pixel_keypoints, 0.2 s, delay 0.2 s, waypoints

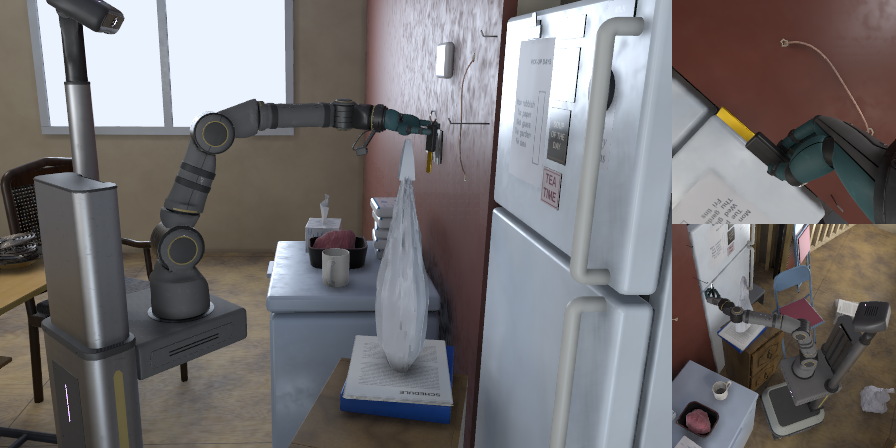R 215 -208 1346, 60 29 -74, 80 -15 59, 7, tips 13 28 104, 19 47 105, 3 48 105. Camera 1465, 1 -97 -25

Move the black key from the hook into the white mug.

R529373552562389563567388560t502522491i498487494m500494497
